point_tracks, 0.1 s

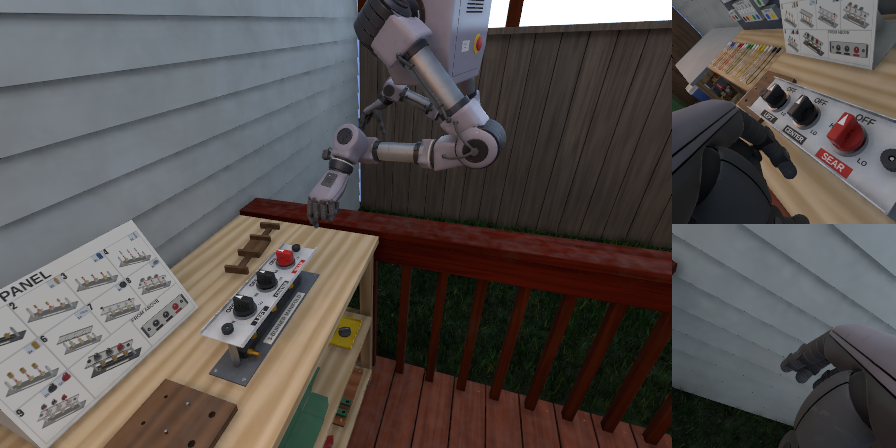R 158 -413 1535, 5 87 49, -81 -26 53, 96, tips 15 -12 123, 26 105 124, 5 106 125, -16 106 122, -40 102 103. L -33 -8 941, 4 87 49, 65 -40 65, 18, tips 15 -23 124, 22 -69 125, 5 -43 74, -11 -40 66, -27 -38 60. Base. Camera 686, -4 -87 -49
0: (370.9, 100.9, 1.476)
1: (382.3, 130.8, 1.504)
2: (359.7, 127.9, 1.566)
3: (0.015, -0.012, 0.123)
4: (0.026, 0.105, 0.124)
5: (0.005, 0.106, 0.125)
6: (-0.016, 0.106, 0.122)
7: (-0.040, 0.102, 0.103)
10: (319.9, 178.5, 0.882)
11: (327.6, 217.3, 0.953)
12: (318.1, 222.8, 0.928)
13: (0.015, -0.023, 0.124)
14: (0.022, -0.069, 0.125)
15: (0.005, -0.043, 0.074)
16: (-0.011, -0.040, 0.066)
17: (-0.027, -0.038, 0.060)
base: (0.000, 0.000, 0.000)

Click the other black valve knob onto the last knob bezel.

done
